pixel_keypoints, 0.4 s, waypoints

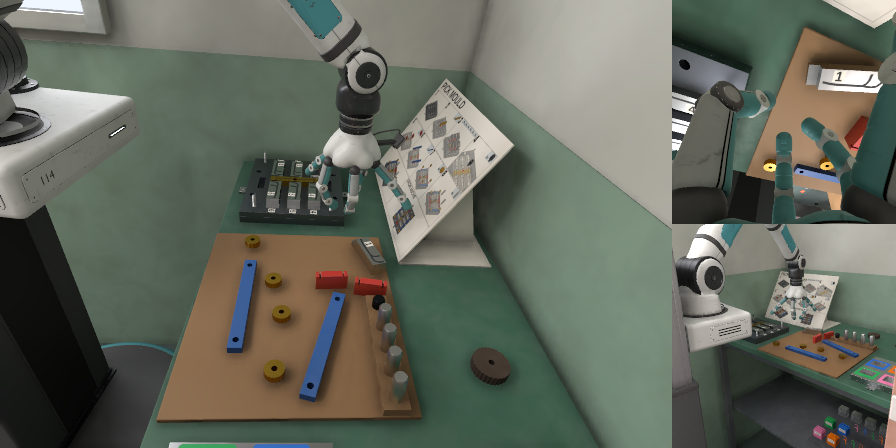R 21 -47 790, -9 82 56, -50 45 -74, 37, tips 0 -26 146, 112 -36 129, 16 21 147, -15 21 147, -112 -36 129. Base. Camera 502, 8 -82 -56

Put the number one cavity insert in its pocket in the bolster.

R539421448544500444516510463t500500500i500500500m500500499r501500500l500500501 B499500500
